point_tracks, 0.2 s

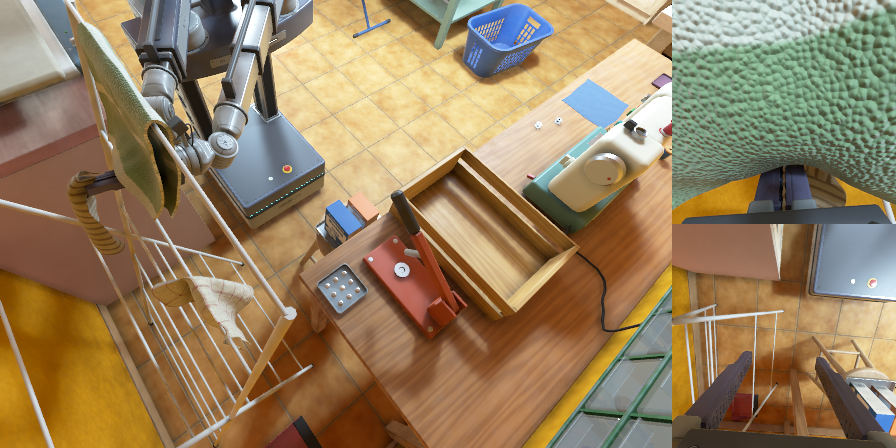R -417 -146 939, -6 44 90, 79 -53 32, 80. L -404 -63 540, -67 39 -63, -67 -68 29, 2. Camera 1613, 6 -44 -89
0: (174.9, 145.2, 0.832)
1: (174.2, 180.9, 0.924)
2: (206.3, 164.3, 0.955)
10: (164.1, 165.2, 0.616)
11: (88.6, 180.9, 0.543)
12: (94.7, 189.7, 0.537)

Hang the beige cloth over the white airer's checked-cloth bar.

10: (165.3, 168.2, 0.624)
11: (92.8, 188.3, 0.558)
12: (98.1, 196.0, 0.552)
